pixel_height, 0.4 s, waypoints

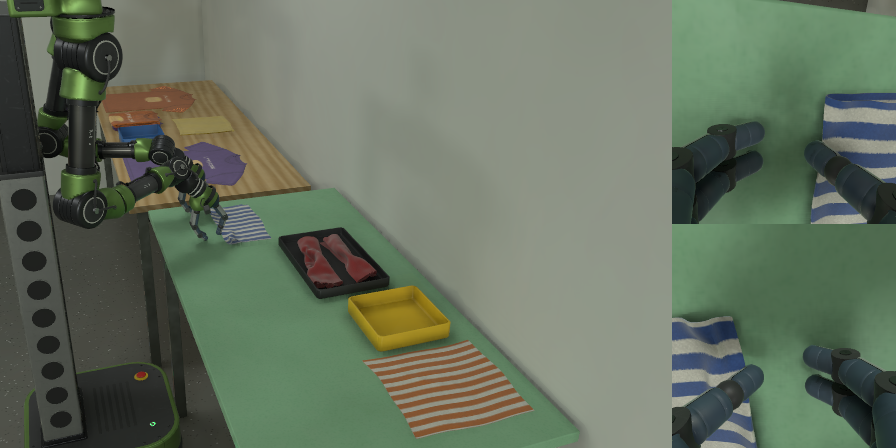R -357 981 1997, 13 99 5, -92 14 -36, 28, tips 0 -23 146, 12 22 147, -12 22 147. L -431 982 2185, 14 99 5, 92 -15 36, 28, tips 0 23 146, 12 -22 147, -12 -22 147. Base. Camera 1014, 1 43 90, 100 -3 0

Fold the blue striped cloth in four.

R207228047499500504501t500501500i500501500m500499500 L194203046499500504499t500500500i500500500m500499500 B500500500
